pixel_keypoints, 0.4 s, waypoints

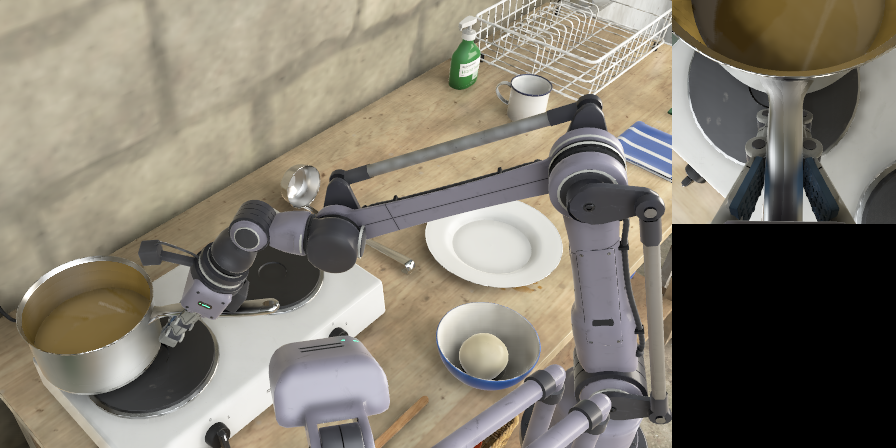R -225 149 1008, -54 62 57, 4 -66 75, 1. Camera 905, 0 -75 -66

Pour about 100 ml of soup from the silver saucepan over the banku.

R383555480340638481342625478
